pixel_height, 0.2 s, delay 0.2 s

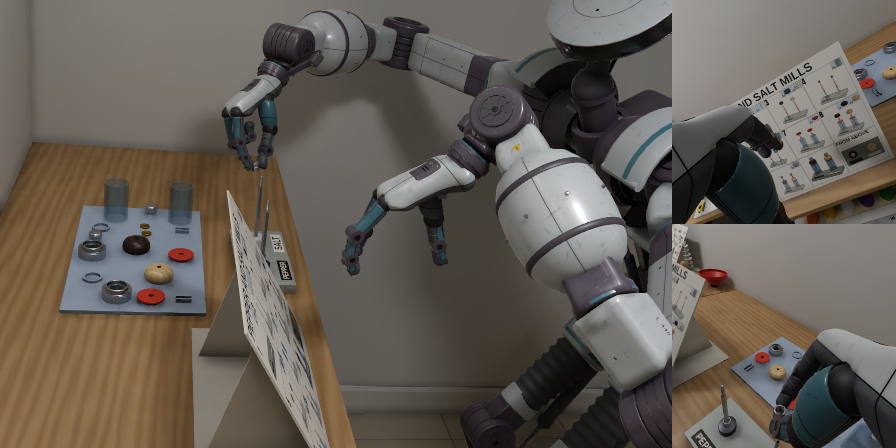R -82 603 1567, 20 93 -31, -83 -1 -56, 2, tips 22 41 153, 25 72 155, 9 56 79. L 165 557 1126, 0 100 0, 95 0 31, 119, tips 22 14 152, 30 -130 154, 6 -130 154. Base. Camera 809, 6 42 91, 99 -13 0

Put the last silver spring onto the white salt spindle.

R258158198500507499498t501504499i499497499m500500501 L395256252500500500500 B500500500
